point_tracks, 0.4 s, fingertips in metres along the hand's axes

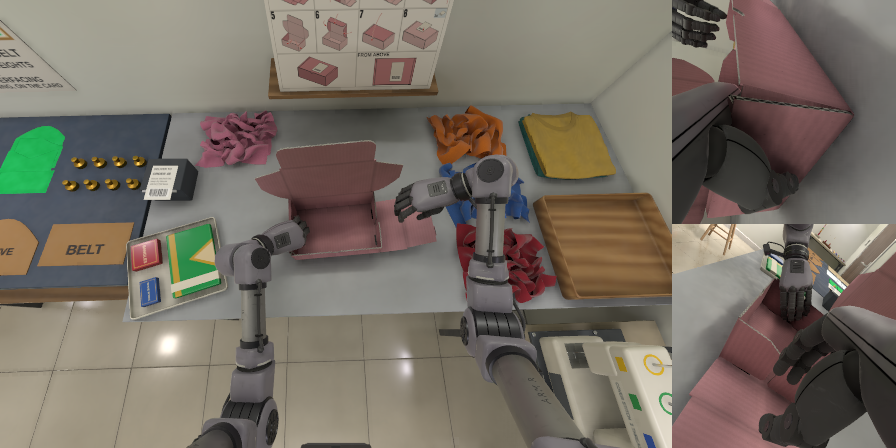R 200 -20 717, -20 37 91, -98 0 -21, 38, tips 15 20 124, 23 73 126, 5 74 125, -13 74 122, -34 75 110. L -122 27 793, -2 -25 97, -98 17 3, 5, tips 12 -37 123, 21 -56 125, 5 -58 124, -12 -60 121, -31 -60 110. Base. Head 0 69. Camera 1570, 0 -36 -93
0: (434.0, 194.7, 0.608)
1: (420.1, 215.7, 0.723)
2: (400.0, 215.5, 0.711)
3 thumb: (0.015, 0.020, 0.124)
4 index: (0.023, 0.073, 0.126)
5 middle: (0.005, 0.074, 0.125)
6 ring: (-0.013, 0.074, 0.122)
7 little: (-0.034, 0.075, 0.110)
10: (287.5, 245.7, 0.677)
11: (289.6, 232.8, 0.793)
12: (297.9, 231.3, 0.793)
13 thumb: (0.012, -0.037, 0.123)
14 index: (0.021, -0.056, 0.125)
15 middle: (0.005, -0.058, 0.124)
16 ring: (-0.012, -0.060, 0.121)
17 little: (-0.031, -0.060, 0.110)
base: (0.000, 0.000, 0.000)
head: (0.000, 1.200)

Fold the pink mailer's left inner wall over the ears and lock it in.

0: (465.5, 192.0, 0.606)
1: (444.0, 213.6, 0.720)
2: (428.2, 213.3, 0.709)
3 thumb: (0.015, 0.024, 0.124)
4 index: (0.022, 0.067, 0.126)
5 middle: (0.005, 0.068, 0.125)
6 ring: (-0.013, 0.068, 0.122)
7 little: (-0.033, 0.070, 0.110)
10: (287.8, 247.6, 0.683)
11: (290.7, 233.1, 0.799)
12: (297.3, 231.9, 0.798)
13 thumb: (0.016, -0.063, 0.112)
14 index: (0.020, -0.042, 0.119)
15 middle: (0.005, -0.054, 0.122)
16 ring: (-0.012, -0.057, 0.120)
17 little: (-0.032, -0.058, 0.109)
head: (-0.002, 1.200)
